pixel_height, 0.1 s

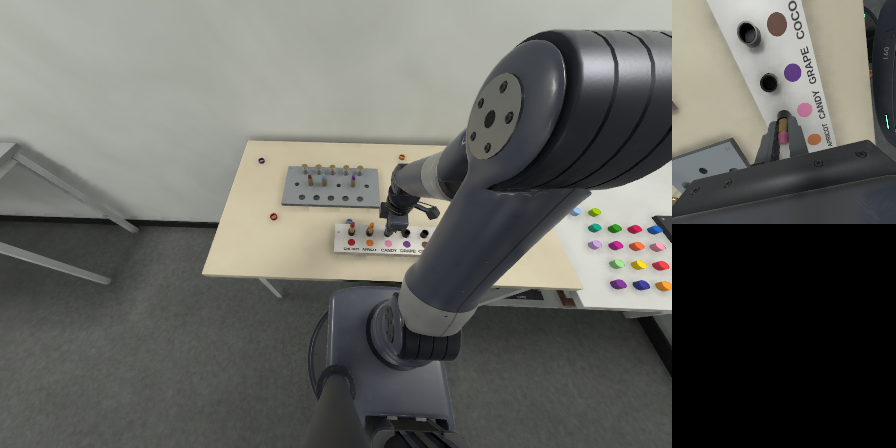R 165 605 335, 0 100 0, -10 0 -99, 14. Base. Camera 664, 0 87 50, 100 0 0

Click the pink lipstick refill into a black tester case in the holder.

R388228055500500500486 B500500500
